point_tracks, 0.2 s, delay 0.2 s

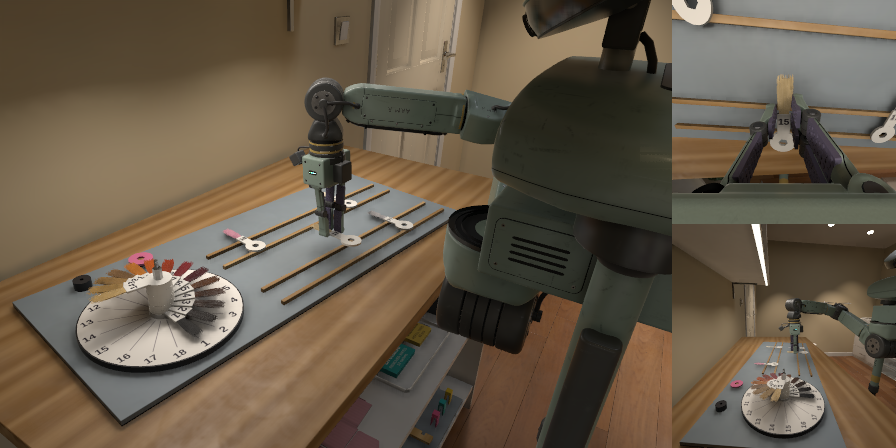R -14 2 991, 2 91 42, 61 -34 72, 18. Base. Camera 518, 3 -89 -45
0: (326.1, 166.0, 0.941)
1: (321.9, 227.4, 0.977)
2: (333.8, 220.8, 1.004)
base: (0.000, 0.000, 0.000)

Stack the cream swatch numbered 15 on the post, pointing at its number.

0: (283.8, 138.7, 0.846)
1: (286.5, 207.9, 0.882)
2: (292.9, 199.5, 0.914)
